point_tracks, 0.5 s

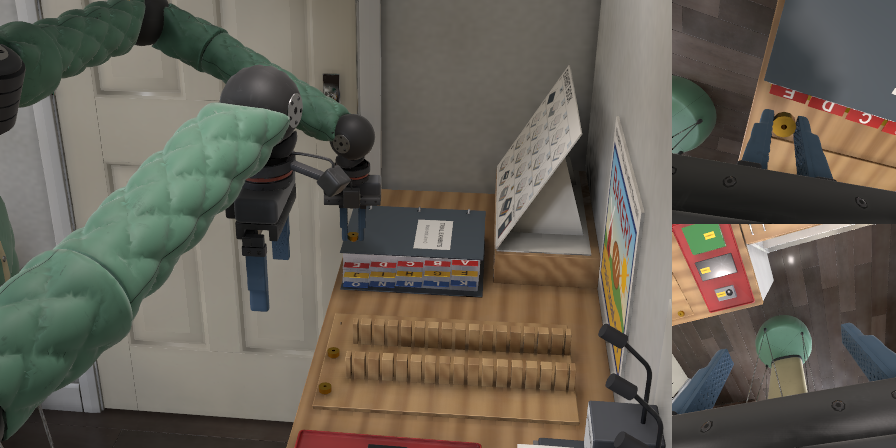R -76 58 1192, 2 89 45, -15 45 -88, 110. L 35 19 2045, 2 89 45, 100 1 -7, 22. Base. Camera 1081, -2 -89 -46
0: (264.3, 179.5, 1.138)
1: (280.7, 246.7, 1.250)
2: (257.7, 301.7, 1.135)
10: (351.5, 177.9, 1.991)
11: (362.6, 232.6, 2.043)
12: (341.8, 232.3, 2.046)
base: (0.000, 0.000, 0.000)

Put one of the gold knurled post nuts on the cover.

0: (264.5, 180.2, 1.137)
1: (280.9, 247.3, 1.249)
2: (257.8, 302.5, 1.135)
10: (365.1, 143.0, 2.139)
11: (369.1, 193.0, 2.199)
12: (362.5, 196.0, 2.187)
